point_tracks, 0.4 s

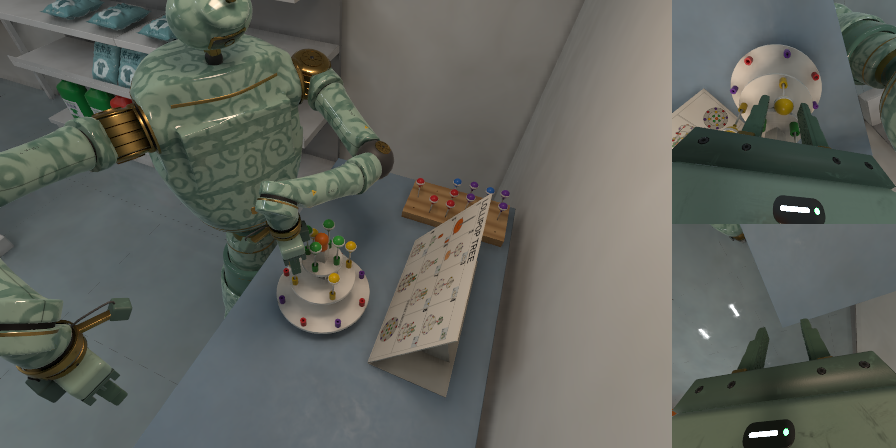R -353 249 564, 0 66 75, 86 38 -34, 45. L -99 85 850, 4 61 79, -35 -73 59, 41. Base. Camera 892, 1 -67 -74
0: (60.4, 354.7, 0.474)
1: (91.2, 374.1, 0.575)
2: (118.7, 397.0, 0.553)
10: (284.5, 228.4, 0.755)
11: (288.5, 249.6, 0.868)
12: (295.9, 270.3, 0.832)
base: (0.000, 0.000, 0.000)

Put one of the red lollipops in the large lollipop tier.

0: (60.3, 354.7, 0.474)
1: (91.1, 374.2, 0.575)
2: (118.6, 397.0, 0.553)
10: (280.7, 198.3, 0.701)
11: (284.6, 225.2, 0.813)
12: (294.5, 245.5, 0.779)
